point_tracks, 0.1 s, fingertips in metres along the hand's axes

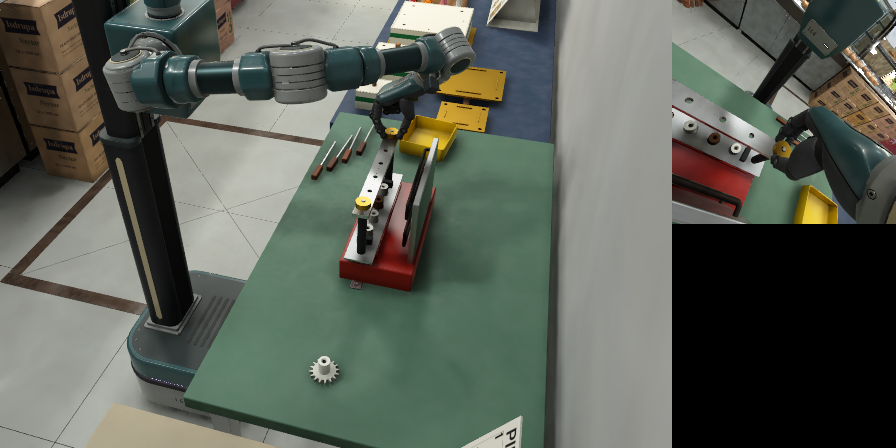R 121 -200 1357, -1 76 65, -95 -21 23, 20, tips 17 29 124, 24 62 125, 5 65 125, -10 40 59, -21 40 54. Base. Camera 918, 1 -76 -65
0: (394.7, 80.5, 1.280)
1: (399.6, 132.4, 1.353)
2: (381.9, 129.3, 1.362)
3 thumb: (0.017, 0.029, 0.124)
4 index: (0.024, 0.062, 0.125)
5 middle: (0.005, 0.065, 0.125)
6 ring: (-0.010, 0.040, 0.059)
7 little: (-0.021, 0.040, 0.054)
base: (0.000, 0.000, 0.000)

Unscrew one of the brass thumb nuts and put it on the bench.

0: (394.1, 79.7, 1.282)
1: (396.0, 130.0, 1.359)
2: (384.7, 130.5, 1.357)
3 thumb: (0.019, 0.064, 0.109)
4 index: (0.021, 0.044, 0.118)
5 middle: (0.005, 0.049, 0.118)
6 ring: (-0.010, 0.041, 0.058)
7 little: (-0.021, 0.040, 0.053)
base: (0.000, 0.000, 0.001)
